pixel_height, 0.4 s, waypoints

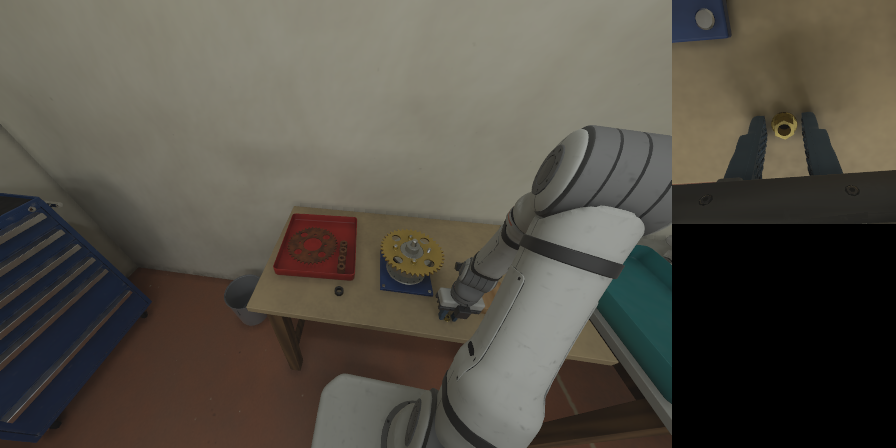R 353 688 330, 0 100 1, 99 0 -14, 28. Base. Head 10 42. Camera 703, 0 67 74, 100 0 0

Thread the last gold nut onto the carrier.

R447315014500500500472 E499500
